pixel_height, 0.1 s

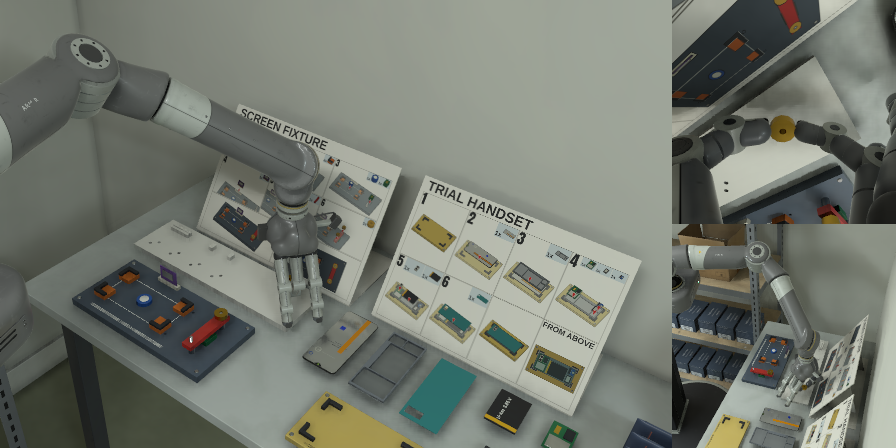R -25 926 1091, 0 100 0, 31 0 -95, 21, tips 0 -24 158, 30 107 170, 0 20 160, -30 107 170. Base. Camera 964, 5 58 82, 100 -8 0

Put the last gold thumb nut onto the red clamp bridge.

R277282056500477500485t500504499i500492505m500495497r500492505 B500500500
